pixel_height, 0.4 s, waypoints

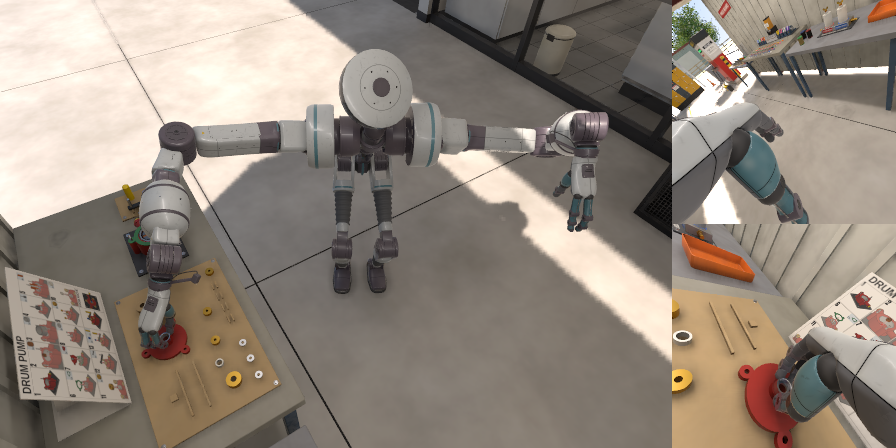R -517 1191 597, -3 100 -5, -37 -6 -93, 22, tips 21 38 153, 34 79 154, 9 80 155. L 706 971 908, 0 100 0, -2 0 100, 119, tips 21 14 152, 30 -130 154, 6 -130 154. Base. Camera 1230, 0 75 66, 100 0 0

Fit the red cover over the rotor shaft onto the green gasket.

R153286111500502501485t505537484i497482494m499481491 L565208259500500500500
